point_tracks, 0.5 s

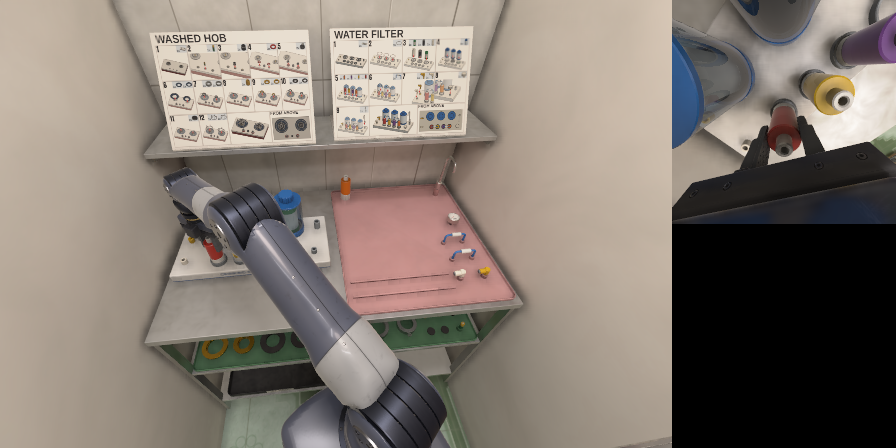R -375 64 821, 0 72 70, 93 26 -27, 39. Base. Camera 738, 0 -71 -70
0: (197.1, 214.9, 0.737)
1: (203.3, 241.4, 0.829)
2: (219.1, 246.9, 0.813)
base: (0.000, 0.000, 0.000)

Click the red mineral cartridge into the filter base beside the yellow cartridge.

0: (196.5, 214.2, 0.735)
1: (204.2, 241.3, 0.826)
2: (217.3, 245.9, 0.813)
